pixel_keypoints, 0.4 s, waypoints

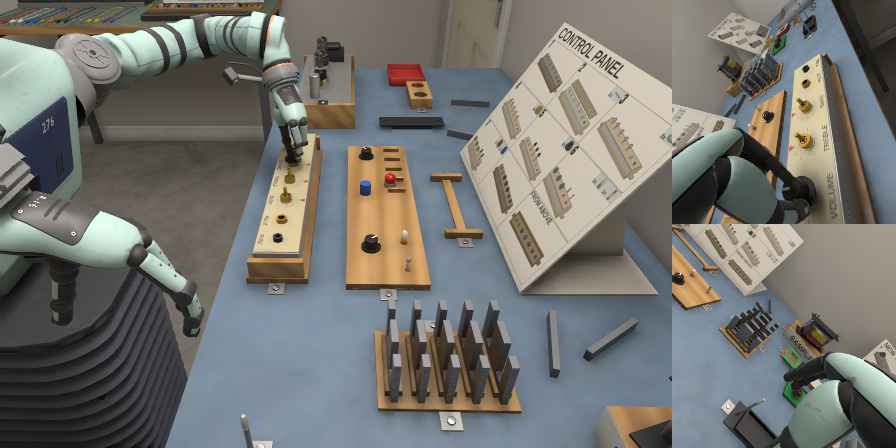R -158 69 353, 1 81 59, 100 0 -2, 81, tips 13 -10 103, 18 89 104, 3 90 105. L -77 -132 847, 1 81 59, -54 -49 68, 11, tips 13 -23 104, 13 -55 105, 5 -38 54. Base. Camera 457, -1 -81 -59

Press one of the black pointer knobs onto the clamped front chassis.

R236428499226633500355633499 L463283447462380455473392447t500506500i500495500m500501505 B500500500
